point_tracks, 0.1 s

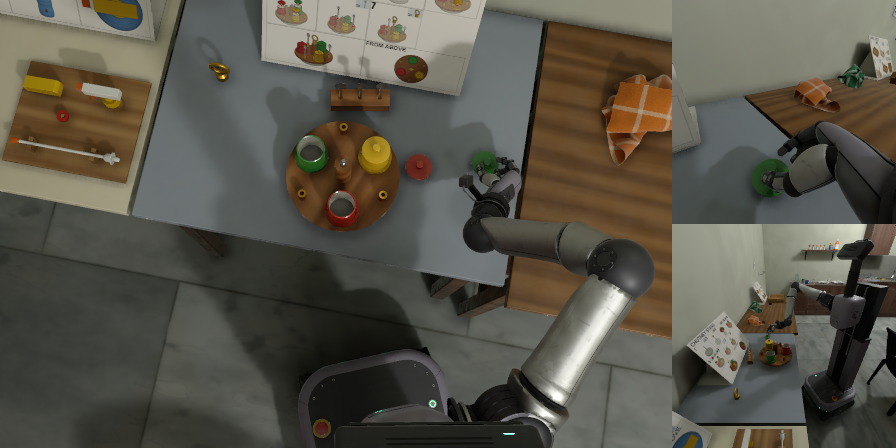R 307 -119 1419, -24 -53 81, 94 -34 6, 15, tips 13 20 105, 13 59 105, 5 36 62, -8 34 56. Base. Camera 1411, 0 -20 -98
0: (517.0, 193.0, 1.321)
1: (481.6, 166.1, 1.418)
2: (497.9, 160.2, 1.420)
3: (0.013, 0.020, 0.105)
4: (0.013, 0.059, 0.105)
5: (0.005, 0.036, 0.062)
6: (-0.008, 0.034, 0.056)
base: (0.000, 0.000, 0.000)

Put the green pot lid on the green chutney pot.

0: (514.1, 192.7, 1.334)
1: (479.2, 166.0, 1.430)
2: (495.4, 160.1, 1.432)
3: (0.014, 0.020, 0.105)
4: (0.012, 0.059, 0.105)
